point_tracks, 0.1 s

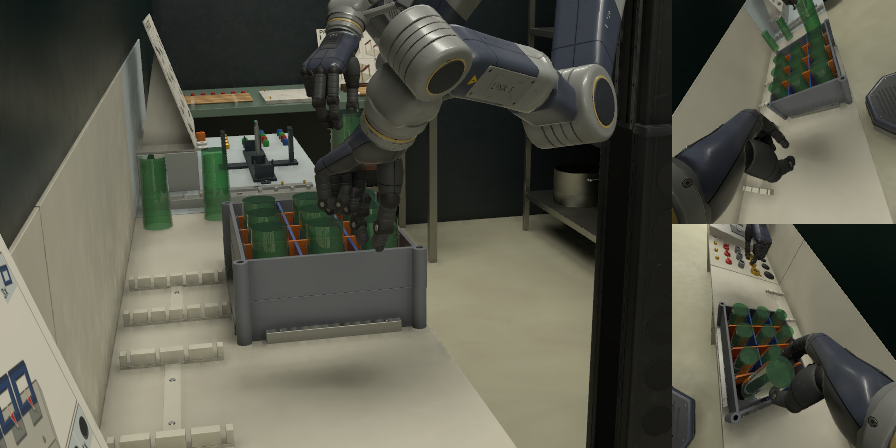R 9 -167 1414, 10 97 21, -51 23 -83, 39, tips 16 19 124, 24 75 125, 6 71 124, -10 43 56, -22 42 51. L 37 13 986, 3 96 28, 57 21 -79, 5, tips 15 -32 124, 16 -61 125, 6 -43 74, -10 -40 66, -21 -39 60. Base. Camera 475, -3 -96 -27
0: (333.4, 40.5, 1.389)
1: (350.0, 115.0, 1.439)
2: (331.4, 119.9, 1.390)
3: (0.016, 0.019, 0.124)
4: (0.024, 0.075, 0.125)
5: (0.006, 0.071, 0.124)
6: (-0.010, 0.043, 0.056)
7: (-0.022, 0.042, 0.051)
10: (366.4, 127.0, 0.953)
11: (375.5, 237.1, 0.976)
12: (361.8, 232.1, 0.996)
13: (0.015, -0.032, 0.124)
14: (0.016, -0.061, 0.125)
15: (0.006, -0.043, 0.074)
16: (-0.010, -0.040, 0.066)
17: (-0.021, -0.039, 0.060)
base: (0.000, 0.000, 0.000)

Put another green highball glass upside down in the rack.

0: (333.9, 53.2, 1.395)
1: (348.2, 127.6, 1.438)
2: (334.4, 131.6, 1.402)
3: (0.018, 0.038, 0.120)
4: (0.022, 0.061, 0.122)
5: (0.006, 0.068, 0.124)
7: (-0.021, 0.041, 0.052)
10: (366.5, 127.1, 0.953)
11: (375.5, 237.2, 0.976)
12: (361.8, 232.1, 0.996)
14: (0.015, -0.060, 0.125)
15: (0.007, -0.043, 0.073)
17: (-0.021, -0.039, 0.059)
